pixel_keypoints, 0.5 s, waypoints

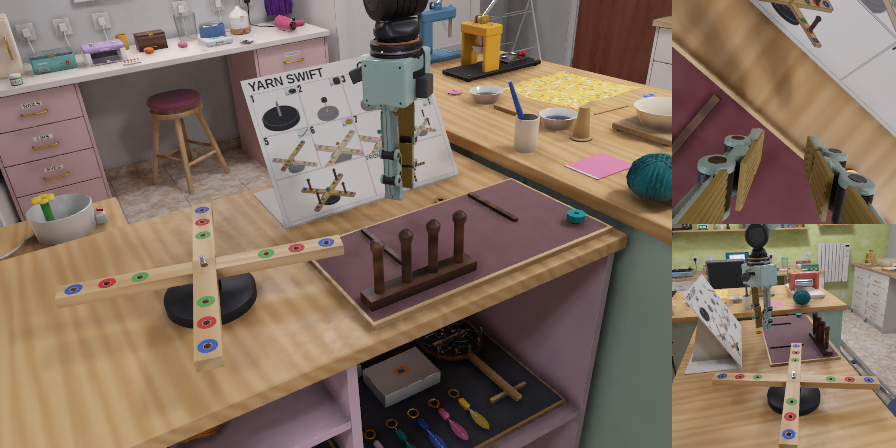R 121 -82 1093, 7 87 48, 48 -46 75, 44. Camera 555, -8 -87 -49

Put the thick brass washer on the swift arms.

R599341560586432569611420547
